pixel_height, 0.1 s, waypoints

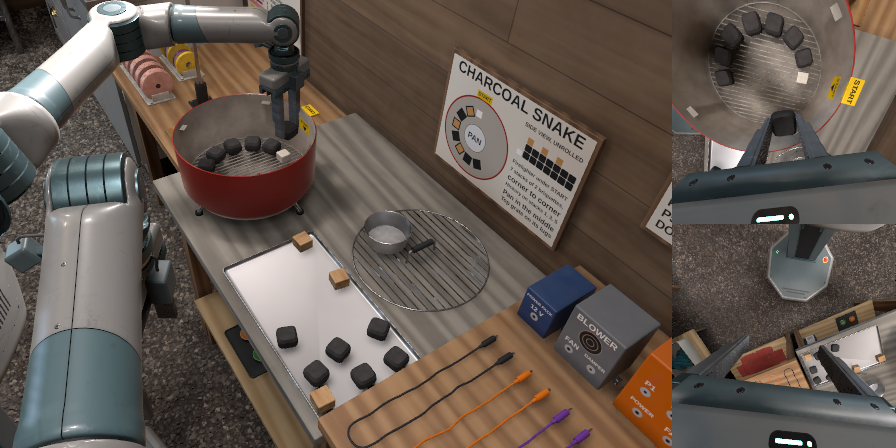R -201 592 372, 0 100 0, -1 0 100, 128. L -95 790 1146, 1 100 -1, 58 0 81, 43. Base. Camera 1034, 2 70 72, 100 -3 0

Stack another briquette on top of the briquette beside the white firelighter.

R153356442500500500500 L276126190501490500491 B500500500
